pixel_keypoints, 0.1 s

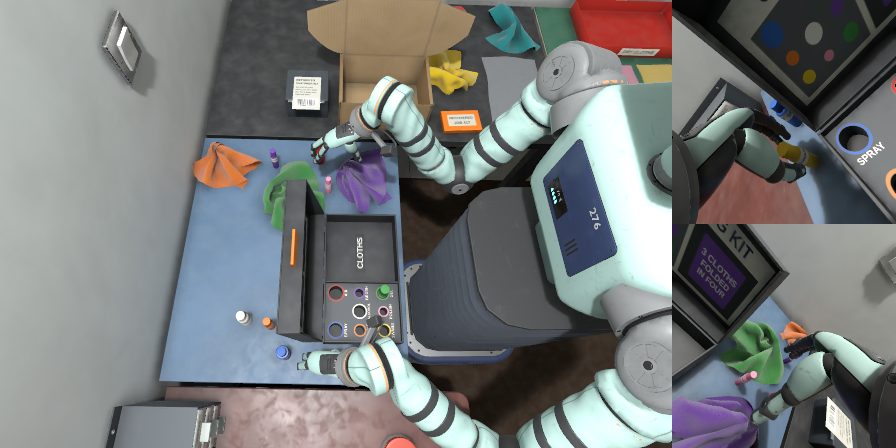R 3 -151 842, -2 39 92, -100 0 -2, 81, tips 13 -10 103, 18 89 104, 3 90 105. L -27 285 755, -2 39 92, 100 0 2, 38, tips 13 -14 104, 18 -64 105, 3 -65 105. Base. Camera 870, 2 -39 -92

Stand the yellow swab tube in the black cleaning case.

R502353500522402500479401500 L485699501499703500474703501t500494500i500505500m500505500 B500500500
